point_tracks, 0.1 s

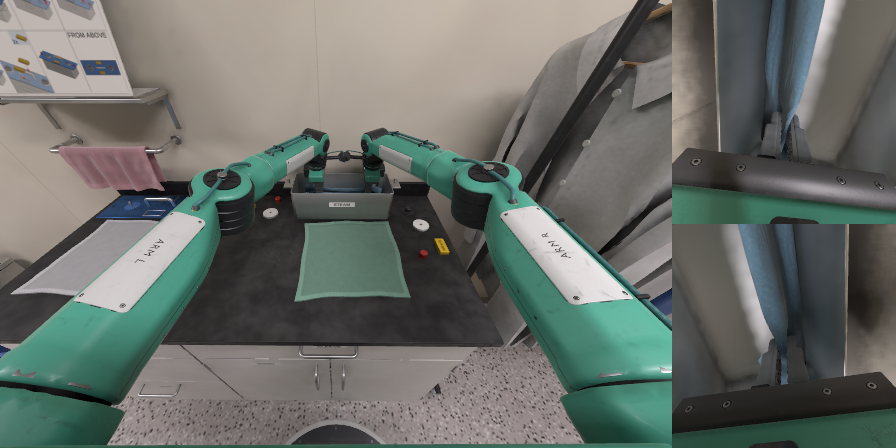R 121 -131 853, 0 56 83, 0 -83 56, 8. L -65 -129 852, 0 57 82, -1 82 -57, 8. Base. Head 0 41. Camera 537, 0 -75 -66
0: (371.0, 163.9, 0.754)
1: (367.1, 191.3, 0.845)
2: (366.5, 185.9, 0.861)
10: (315.7, 164.2, 0.754)
11: (317.7, 191.8, 0.844)
12: (318.1, 186.4, 0.860)
base: (0.000, 0.000, 0.000)
head: (-0.003, 0.719)

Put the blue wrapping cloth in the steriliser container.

0: (371.0, 165.4, 0.755)
1: (367.2, 193.5, 0.842)
2: (366.6, 189.0, 0.857)
10: (315.9, 165.9, 0.755)
11: (317.5, 194.3, 0.841)
12: (318.0, 189.4, 0.857)
